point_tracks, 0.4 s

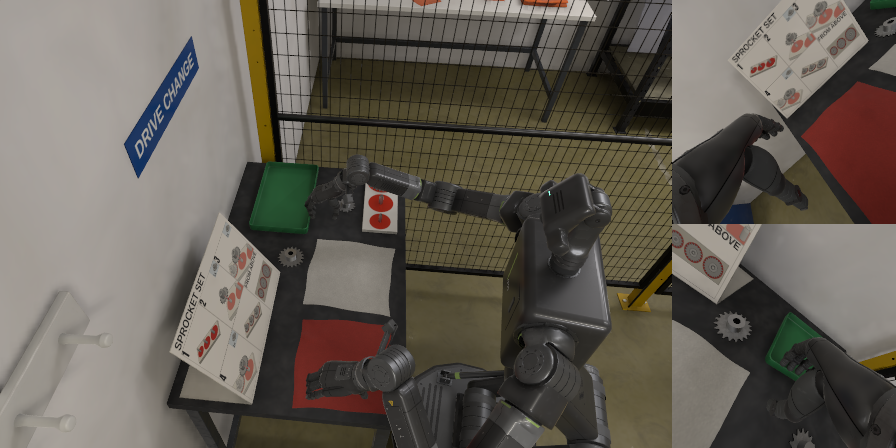R -41 -30 1557, -1 67 74, -99 -10 8, 54, tips 15 12 124, 21 81 126, 5 81 125, -12 82 122, -27 84 110. L 7 372 1069, -1 67 74, 97 20 -16, 96, tips 15 12 123, 21 -106 124, 4 -106 125, -13 -107 122, -28 -104 102. Base. Camera 2073, 1 -67 -75
0: (322.1, 187.5, 1.468)
1: (333.7, 215.0, 1.554)
2: (311.5, 212.9, 1.560)
3: (0.015, 0.012, 0.124)
4: (0.021, 0.081, 0.126)
5: (0.005, 0.081, 0.125)
6: (-0.012, 0.082, 0.122)
7: (-0.027, 0.084, 0.110)
10: (338.6, 363.6, 0.980)
11: (362.9, 393.8, 1.060)
12: (313.3, 380.8, 1.079)
13: (0.015, 0.012, 0.123)
14: (0.021, -0.106, 0.124)
15: (0.004, -0.106, 0.125)
16: (-0.013, -0.107, 0.122)
17: (-0.028, -0.104, 0.102)
base: (0.000, 0.000, 0.000)

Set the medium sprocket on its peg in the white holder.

0: (298.8, 205.3, 1.421)
1: (311.9, 233.1, 1.506)
2: (289.4, 230.0, 1.514)
4: (0.021, 0.082, 0.126)
10: (338.7, 363.8, 0.980)
11: (362.9, 394.0, 1.059)
12: (313.4, 381.0, 1.079)
